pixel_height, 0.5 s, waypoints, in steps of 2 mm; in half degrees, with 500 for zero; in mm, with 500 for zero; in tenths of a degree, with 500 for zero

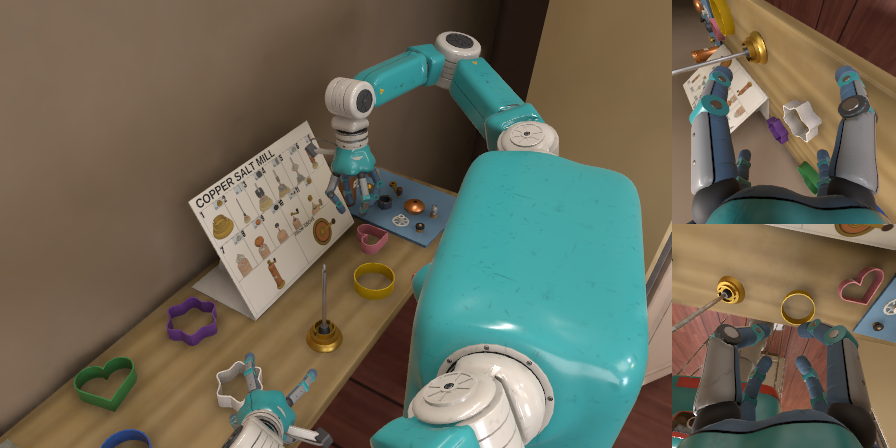R 48 662 911, 8 98 -17, 93 -1 37, 44, tips 0 -29 123, 29 0 123, 0 29 123, -29 0 123. L -91 787 552, 1 58 82, 52 70 -50, 126, tips 0 73 123, 73 0 123, 0 -73 123, -73 0 123. Base. Camera 1697, 1 62 79, 100 -1 0

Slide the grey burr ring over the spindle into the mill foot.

R382176490472523497501t500500500i500500500m500501499r500500500 L272396455 B500500500
